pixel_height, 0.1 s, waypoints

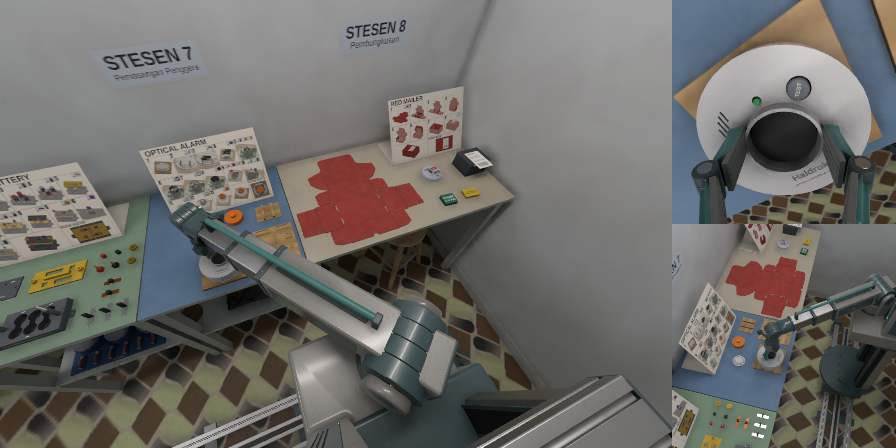R -419 769 415, 0 100 0, 98 0 -18, 64. Base. Camera 830, 0 81 59, 100 0 0

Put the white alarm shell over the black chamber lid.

R219257053500501500489 B500499500
